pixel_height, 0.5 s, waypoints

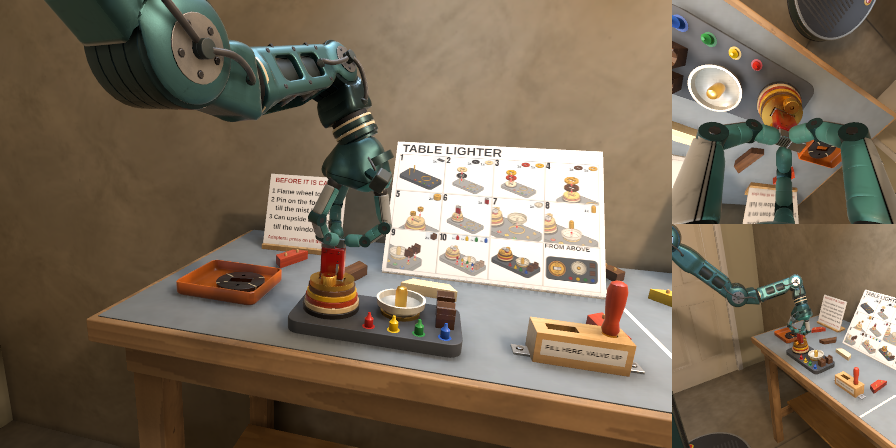R 12 173 593, -18 98 6, -95 -18 25, 16, tips 0 -15 136, 14 8 137, -16 9 137. Base. Camera 300, 1 24 97, 100 -4 0

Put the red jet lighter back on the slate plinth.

R339242127497500498485t500501500i489498494m511496493 B500500500
